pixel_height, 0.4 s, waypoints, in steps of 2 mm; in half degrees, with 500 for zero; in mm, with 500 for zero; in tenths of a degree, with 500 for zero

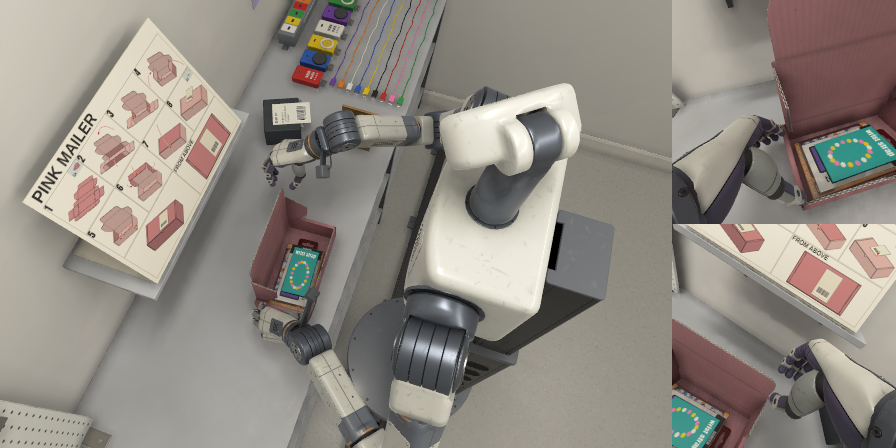R -114 1086 608, -17 97 -18, -97 -14 20, 32, tips 15 23 125, 21 70 126, 4 70 125, -12 71 122, -27 73 109. L -120 1280 347, 10 90 43, 98 -2 -20, 88, tips 15 5 125, 21 -98 126, 4 -98 126, -13 -98 122, -27 -95 107. Base. Camera 2122, 1 91 42, 100 -1 0

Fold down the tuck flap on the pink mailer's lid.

R282182518499500499501t500500500i500500500m500500500r500501500l500500500 L282311415500499500487t501492502i500503501m500502500r500500500l499497498 B500500500
